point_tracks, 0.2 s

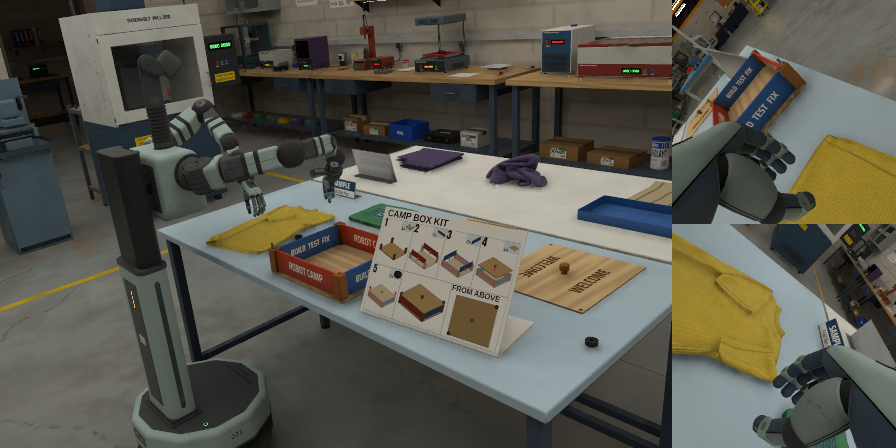R -28 -97 2268, 3 94 33, -20 -32 93, 31, tips 13 17 104, 18 61 105, 3 61 105, -10 62 102. L -302 -43 2209, 5 95 31, -62 -21 75, 31, tips 13 -17 105, 18 -61 106, 3 -61 105, -11 -62 102. Base. Camera 1613, -10 -93 -34
0: (326.4, 165.8, 2.228)
1: (328.7, 199.0, 2.244)
2: (326.2, 195.2, 2.292)
3: (0.013, 0.017, 0.104)
4: (0.018, 0.061, 0.105)
5: (0.003, 0.061, 0.105)
6: (-0.010, 0.062, 0.102)
10: (249.0, 179.1, 2.172)
11: (248.3, 209.8, 2.228)
12: (255.7, 212.6, 2.190)
13: (0.013, -0.017, 0.105)
14: (0.018, -0.061, 0.106)
15: (0.003, -0.061, 0.105)
16: (-0.011, -0.062, 0.102)
base: (0.000, 0.000, 0.000)

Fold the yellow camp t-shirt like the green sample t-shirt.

0: (326.3, 165.7, 2.229)
1: (328.7, 199.0, 2.245)
2: (326.1, 195.2, 2.292)
3: (0.013, 0.018, 0.104)
5: (0.003, 0.062, 0.105)
10: (249.0, 179.0, 2.173)
11: (248.3, 209.7, 2.229)
12: (255.7, 212.5, 2.191)
15: (0.003, -0.062, 0.105)
base: (-0.005, -0.013, 0.039)
